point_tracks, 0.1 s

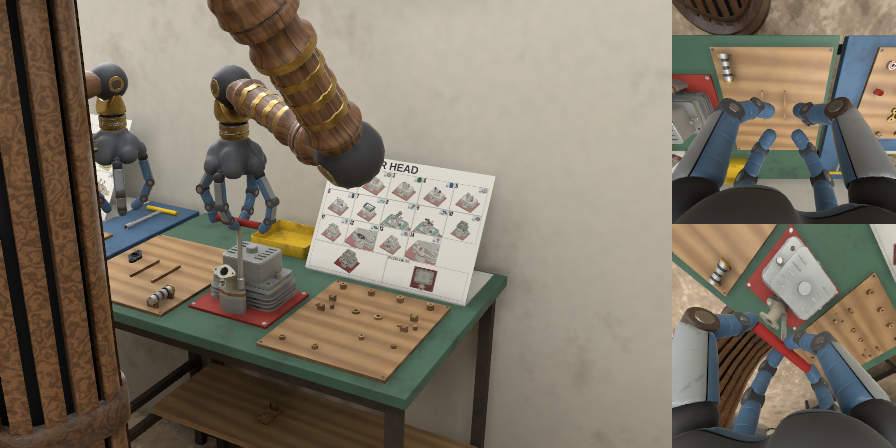R -204 -7 1649, 0 93 36, 87 18 -45, 103, tips 0 -61 178, 14 0 178, 0 61 178, -13 0 178. L -494 -46 1817, 0 93 36, -96 10 -26, 42, tips 0 31 179, 31 0 179, 0 -30 179, -31 0 179. Base. Camera 807, 0 -93 -36
0: (234.7, 164.4, 1.606)
1: (213.6, 214.5, 1.677)
2: (261.8, 224.7, 1.621)
3: (0.000, -0.061, 0.178)
4: (0.014, 0.000, 0.178)
5: (0.000, 0.061, 0.178)
6: (-0.013, 0.000, 0.178)
10: (115.1, 152.7, 1.773)
11: (106.5, 204.3, 1.809)
12: (134.2, 201.8, 1.825)
13: (0.000, 0.031, 0.179)
14: (0.031, 0.000, 0.179)
15: (0.000, -0.030, 0.179)
16: (-0.031, 0.000, 0.179)
base: (0.000, 0.000, 0.000)

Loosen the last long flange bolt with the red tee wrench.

0: (234.2, 164.3, 1.605)
1: (213.2, 216.5, 1.665)
2: (260.9, 222.2, 1.634)
3: (0.001, -0.032, 0.169)
4: (-0.022, 0.000, 0.149)
5: (0.002, 0.020, 0.164)
6: (0.018, 0.000, 0.156)
10: (115.2, 152.7, 1.773)
11: (106.5, 204.3, 1.809)
12: (134.3, 201.8, 1.825)
14: (0.031, -0.001, 0.179)
